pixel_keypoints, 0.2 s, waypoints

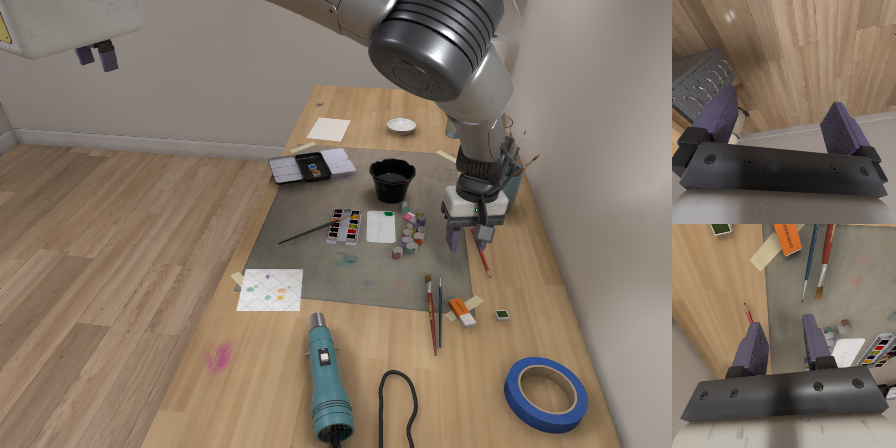R 235 29 830, 0 79 61, -100 5 -6, 40. L -645 -438 1247, 0 79 61, -84 -33 43, 94. Base. Camera 635, 0 -79 -61

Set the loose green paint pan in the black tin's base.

R667471460667554463634556464 L248188500 B500500500
